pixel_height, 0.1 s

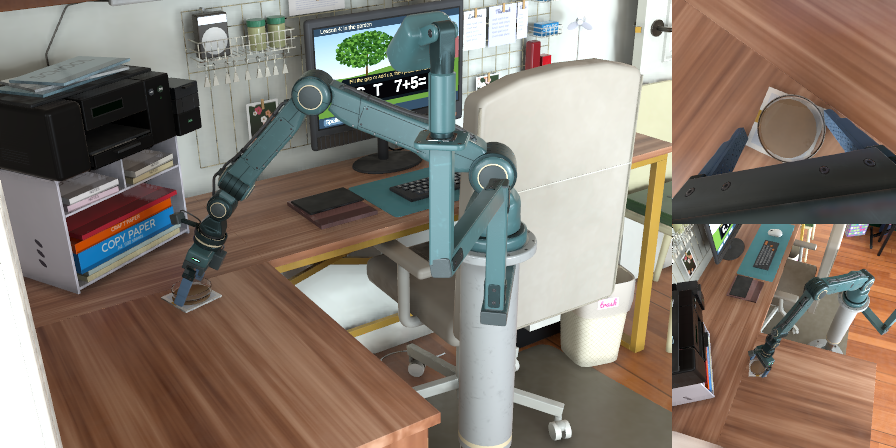R -360 824 1558, -43 90 8, 19 0 98, 107. Camera 851, -2 41 91, 100 5 0

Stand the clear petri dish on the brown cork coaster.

R189286027500500500503
